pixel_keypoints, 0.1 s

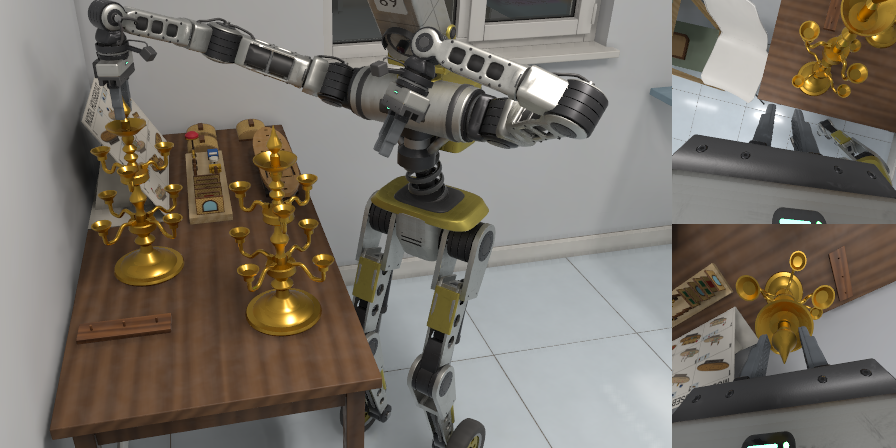R -476 -254 1551, 1 87 49, -2 49 -87, 41. L 91 -146 1337, -41 88 23, -24 -35 91, 24. Base. Camera 1743, -1 -87 -50

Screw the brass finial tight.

R279250500292327489285331512 L573300500 B500500500
